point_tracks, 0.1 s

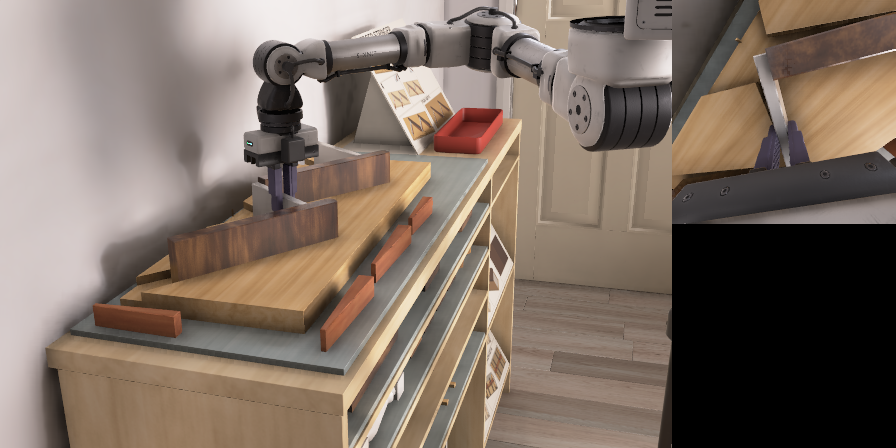R -85 -33 1326, 1 95 32, 82 -20 54, 12. Base. Camera 477, -3 -94 -33
0: (279.9, 129.0, 1.287)
1: (273.8, 204.1, 1.317)
2: (291.0, 200.4, 1.335)
base: (0.000, 0.000, 0.000)

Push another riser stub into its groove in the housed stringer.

0: (285.8, 130.6, 1.284)
1: (283.9, 205.2, 1.317)
2: (294.8, 202.7, 1.328)
